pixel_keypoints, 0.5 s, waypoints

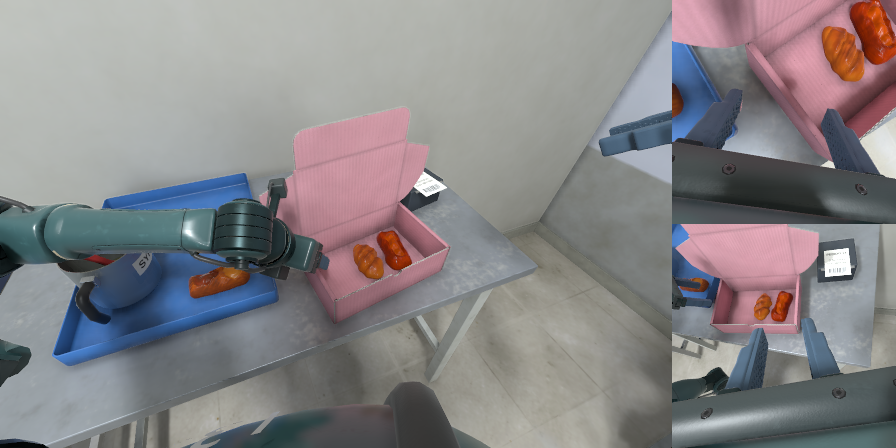R 330 -99 338, -51 9 85, 75 -44 50, 34. L -62 61 533, 21 25 95, 94 22 -26, 78. Base. Camera 531, 0 -74 -68

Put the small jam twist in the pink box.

R911297500775382500787362500 L342532606408584529388538582 B500500500
